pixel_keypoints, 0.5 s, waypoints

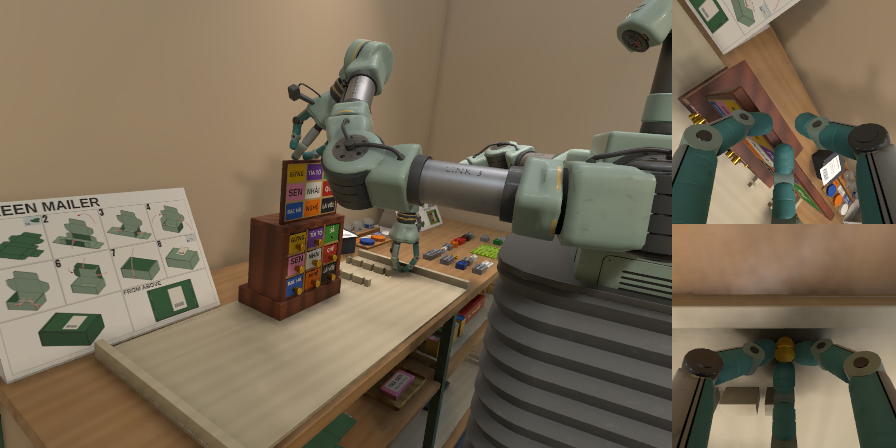R 201 137 1303, -9 97 24, 39 26 -88, 10, tips 0 -15 146, 12 10 145, -7 4 141. L -78 -159 901, -59 59 54, -55 -79 27, 22, tips 0 19 147, 17 -10 147, -16 -10 146. Base. Camera 456, 9 -97 -24

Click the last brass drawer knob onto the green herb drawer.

R571512483565566480568570486t500500500i500500500m501500500 L494335504455381506469411501t500500500i506490503m493489504 B500500500
